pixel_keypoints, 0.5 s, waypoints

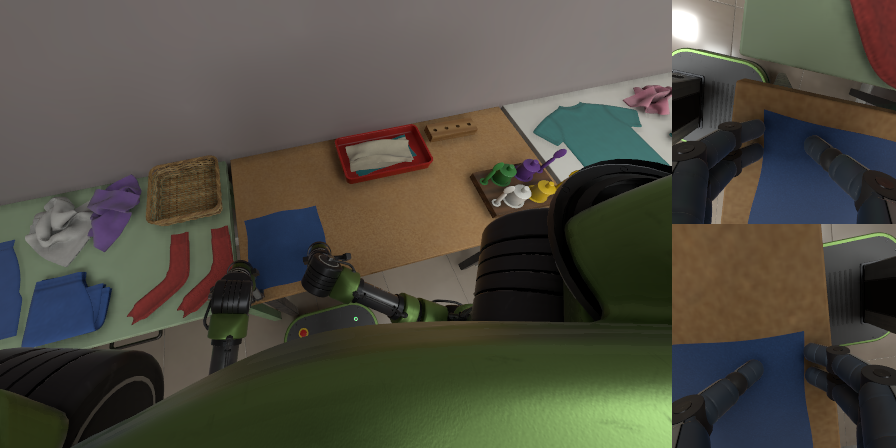R -44 143 788, 0 42 91, 16 90 -41, 35, tips 0 -27 146, 12 25 147, -12 26 147. L -250 189 767, 0 41 91, -37 -85 38, 34, tips 0 26 146, 12 -25 147, -12 -25 147. Base. Camera 795, 0 -42 -91

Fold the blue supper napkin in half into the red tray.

R483550510484552511487581506t500500500i500499500m500500500 L407578510417576511422605506t500499500i500500500m500501500 B500500500
